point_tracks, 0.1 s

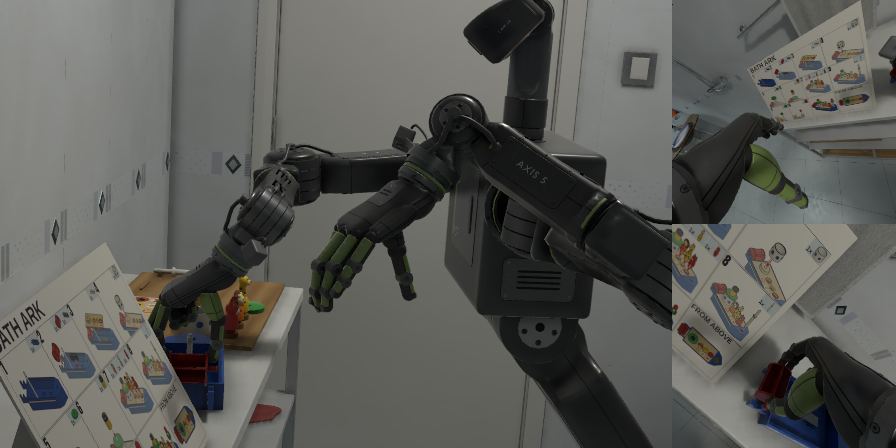R -210 181 1579, -5 98 21, -99 -3 -12, 49, tips 16 12 125, 23 76 126, 6 76 125, -10 43 56, -22 42 51. L 33 81 1299, -5 98 20, 90 -4 42, 96, tips 15 12 123, 21 -106 124, 4 -106 125, -13 -107 122, -28 -104 102. Base. Camera 613, 6 -98 -21
0: (188.0, 269.3, 1.554)
1: (210.3, 352.0, 1.584)
2: (161.0, 351.3, 1.575)
3: (0.016, 0.012, 0.125)
4: (0.023, 0.076, 0.126)
5: (0.006, 0.076, 0.125)
6: (-0.010, 0.043, 0.056)
7: (-0.022, 0.042, 0.051)
10: (369.5, 191.3, 1.274)
11: (407.1, 289.8, 1.323)
12: (317.6, 296.3, 1.274)
13: (0.015, 0.012, 0.123)
14: (0.021, -0.106, 0.124)
15: (0.004, -0.106, 0.125)
16: (-0.013, -0.107, 0.122)
17: (-0.028, -0.104, 0.102)
base: (0.000, 0.000, 0.000)

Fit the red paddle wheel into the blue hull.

0: (187.5, 274.1, 1.555)
1: (205.1, 356.6, 1.583)
2: (166.2, 356.2, 1.577)
3: (0.017, 0.031, 0.122)
4: (0.023, 0.067, 0.124)
5: (0.006, 0.067, 0.123)
7: (-0.021, 0.042, 0.050)
